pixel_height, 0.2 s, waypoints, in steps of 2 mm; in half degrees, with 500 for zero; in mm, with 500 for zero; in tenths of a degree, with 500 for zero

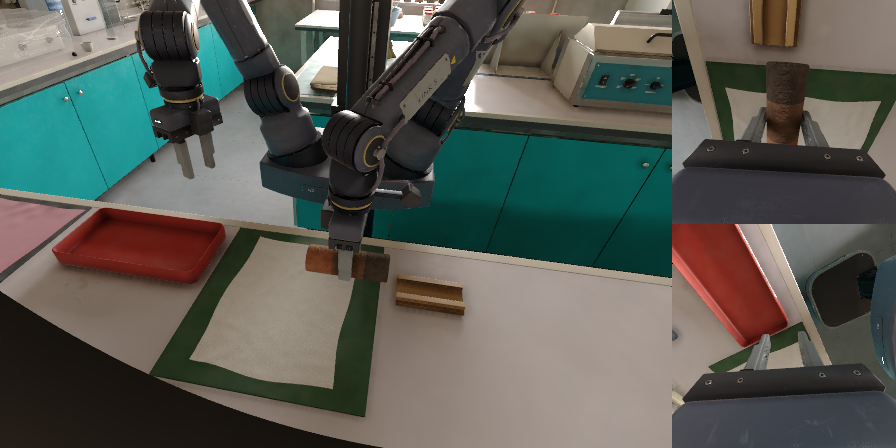R -251 348 619, 0 100 -1, 54 1 84, 40. L 32 439 461, 1 100 0, -20 0 -98, 48. Base. Camera 1365, 2 61 79, 100 -3 0

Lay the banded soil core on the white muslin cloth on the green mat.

R202171503500485500500 L316260463500500500490 B500500500
